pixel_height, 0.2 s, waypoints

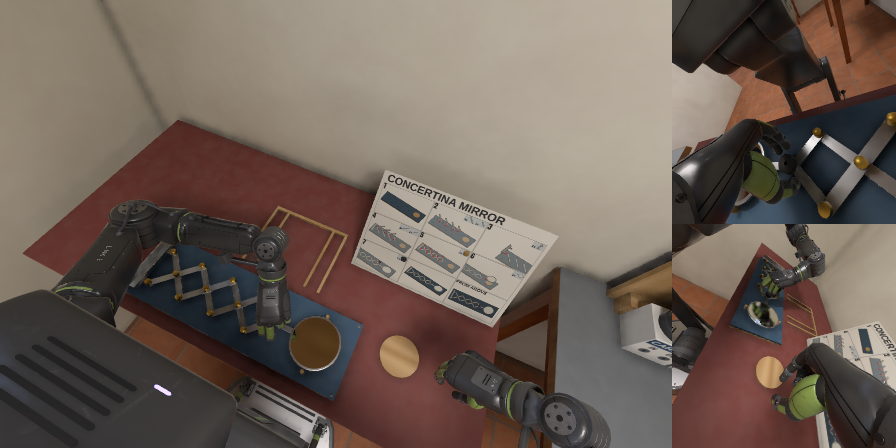R 263 678 64, 0 100 0, -72 0 69, 10, tips 15 29 125, 15 64 125, 7 43 74, -10 40 66, -21 39 59. L -118 789 224, 0 100 0, -3 0 100, 42, tips 15 -18 124, 24 -75 126, 6 -76 126, -10 -40 66, -22 -39 59. Base. Camera 838, 5 84 54, 100 -6 0

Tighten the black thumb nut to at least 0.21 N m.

R448387161500500500501t500500500i500500500m500501499r500500500l501499499 L269318050500454500501t501500500i500500500m500500500r500500500l500500500 B500500500
